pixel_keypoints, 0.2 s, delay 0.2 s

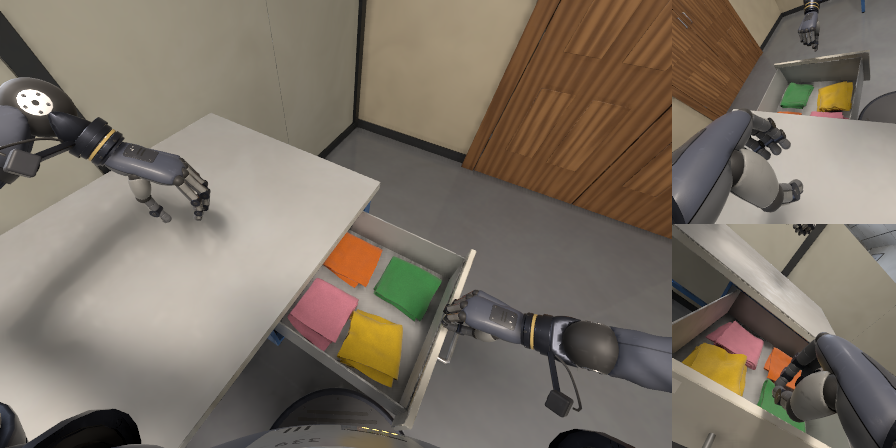R 238 212 570, -32 42 85, -79 -62 1, 0, tips 15 41 122, 17 52 123, 6 44 71, -10 40 63, -22 40 57. L -282 -18 495, 3 72 70, -99 14 -10, 40, tips 15 -19 124, 21 -74 125, 4 -75 125, -13 -75 122, -28 -77 109. Base. Head 2 52. Camera 1397, 0 -62 -79

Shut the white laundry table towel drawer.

R688660509632661508624649500t500500501i500500501m500500503r500500502l501499503 L312397501t500500500i500500500m500500500l500500500
